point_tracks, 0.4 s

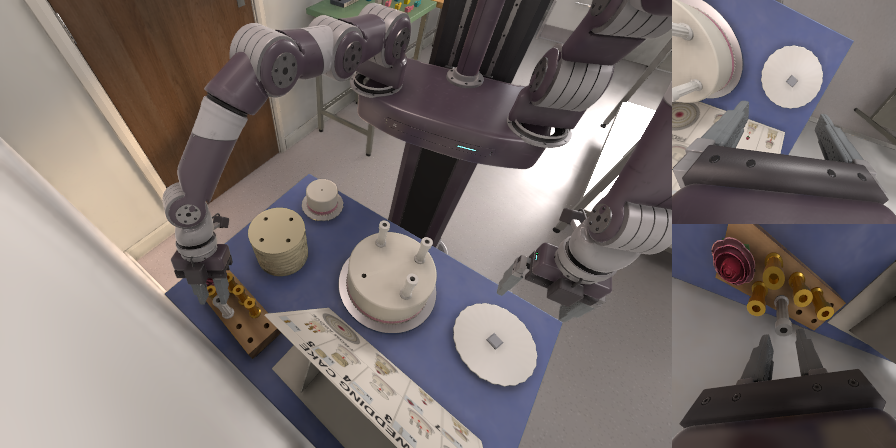R -259 152 652, -1 83 56, 100 0 0, 34. L 353 133 548, 0 60 80, 88 38 -28, 94. Base. Camera 765, 0 -60 -80
0: (199.1, 250.8, 0.584)
1: (200.2, 294.7, 0.652)
2: (225.5, 294.8, 0.652)
10: (575.2, 264.8, 0.452)
11: (567.9, 312.5, 0.532)
12: (499.9, 284.0, 0.564)
base: (0.000, 0.000, 0.000)

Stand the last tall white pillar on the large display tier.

0: (205.8, 258.4, 0.609)
1: (205.7, 300.0, 0.676)
2: (230.2, 300.2, 0.676)
10: (575.1, 264.8, 0.452)
11: (567.8, 312.5, 0.532)
12: (499.8, 284.0, 0.564)
